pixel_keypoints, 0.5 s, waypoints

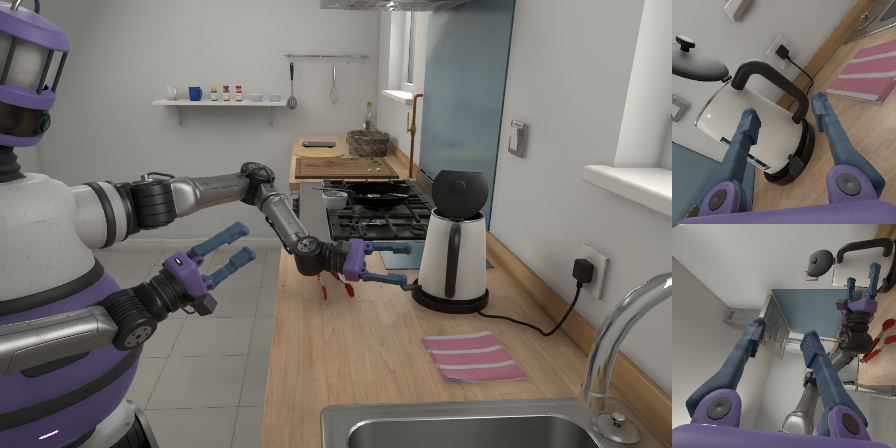R -158 33 829, 74 -52 43, 6 69 72, 46. L 142 86 1066, 97 6 -25, -20 79 -58, 64. Camera 536, 1 -95 -31

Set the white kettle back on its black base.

R343590500 L510551501561583501566534501
